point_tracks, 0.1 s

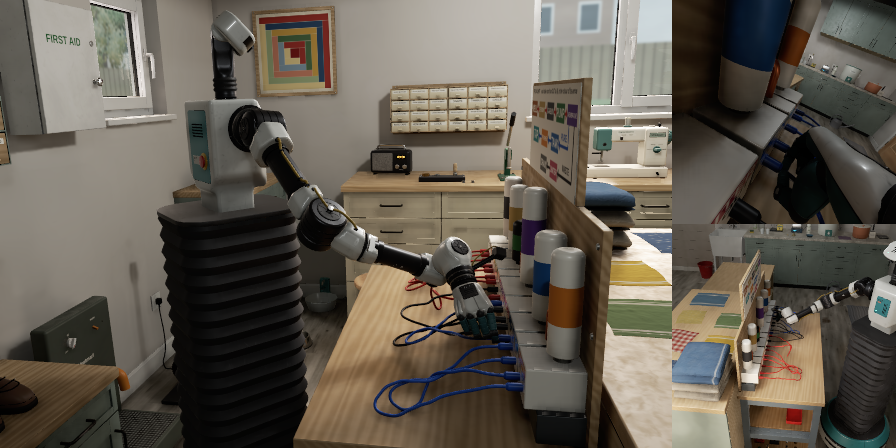R 336 254 1191, 33 94 -2, -10 1 -99, 0, tips 18 38 106, 19 52 108, 7 45 62, -10 44 56, -22 42 51. Base. Camera 593, -4 -97 -22
0: (474.6, 289.4, 1.194)
1: (492.6, 342.0, 1.201)
2: (494.3, 344.1, 1.181)
3: (0.018, 0.038, 0.106)
4: (0.019, 0.052, 0.108)
5: (0.007, 0.045, 0.062)
6: (-0.010, 0.044, 0.056)
7: (-0.022, 0.042, 0.051)
base: (0.000, 0.000, 0.000)

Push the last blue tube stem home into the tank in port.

0: (477.3, 287.2, 1.193)
1: (495.9, 339.6, 1.201)
2: (497.7, 341.7, 1.181)
3: (0.022, 0.064, 0.086)
4: (0.026, 0.027, 0.085)
6: (-0.011, 0.044, 0.055)
